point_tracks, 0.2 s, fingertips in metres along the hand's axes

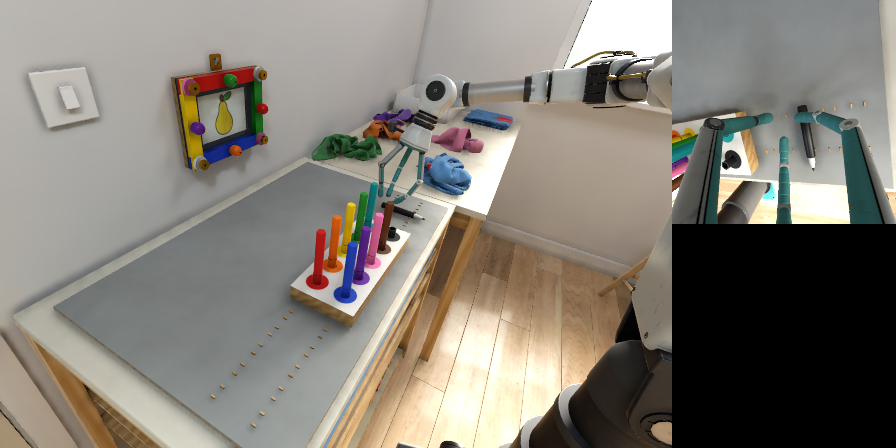R 150 -81 975, -37 85 37, 87 18 45, 38, tips 0 -25 200, 22 13 200, -22 13 200. Base. Camera 529, 9 -83 -56
0: (407.2, 154.9, 0.931)
1: (379.7, 192.1, 0.962)
2: (396.4, 196.6, 0.988)
3 thumb: (0.000, -0.025, 0.200)
4 index: (0.022, 0.013, 0.200)
5 middle: (-0.022, 0.013, 0.200)
base: (0.000, 0.000, 0.000)

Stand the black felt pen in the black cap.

0: (403.3, 156.0, 0.930)
1: (380.1, 194.2, 0.980)
2: (399.0, 196.9, 0.995)
3 thumb: (0.000, -0.025, 0.199)
4 index: (0.022, 0.012, 0.199)
